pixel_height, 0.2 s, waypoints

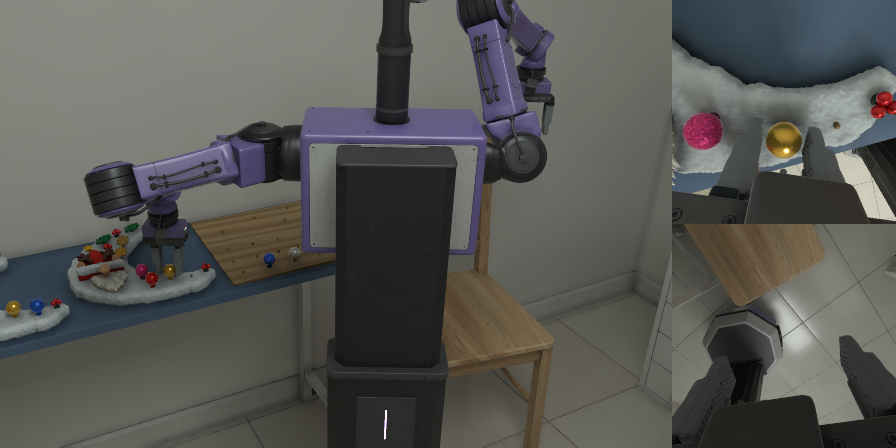R 465 583 1698, 0 100 0, 100 0 -2, 94. L -390 868 1495, 0 100 0, 100 0 -6, 37. Base. Camera 927, 0 45 89, 100 -1 0

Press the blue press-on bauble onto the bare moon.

R523128344 L174254091500501500500 B500500500
